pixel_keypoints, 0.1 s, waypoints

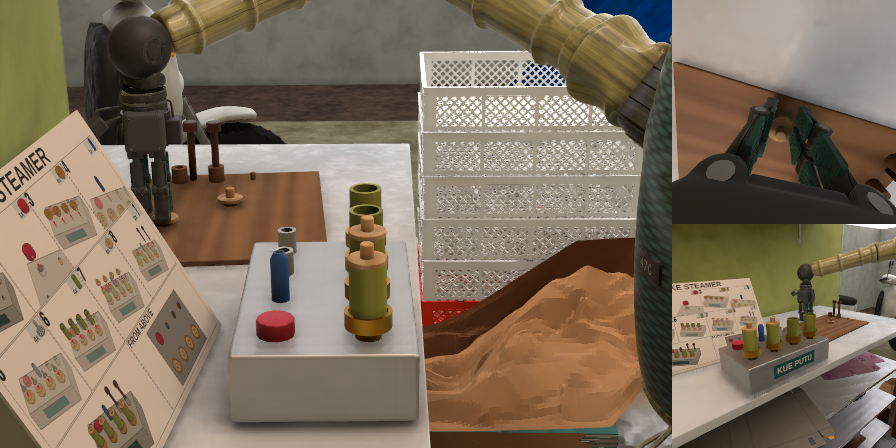R -265 -28 1622, 2 93 36, -6 -35 93, 27. Camera 581, -2 -94 -35

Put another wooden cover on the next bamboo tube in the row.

R311351500317476505318465495
